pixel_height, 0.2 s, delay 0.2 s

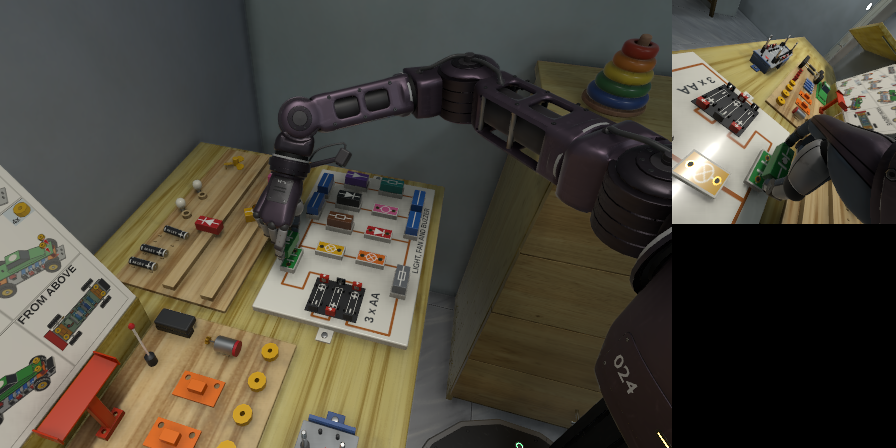R -72 506 473, 0 100 0, -33 0 -95, 27, tips 13 12 104, 13 65 105, 5 38 53, -8 35 47, -18 35 43. Base. Camera 568, 1 70 72, 100 -2 0

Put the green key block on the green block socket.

R290245054500494500485t501513498i501487498m500500500r500499501l500500500 B500500500
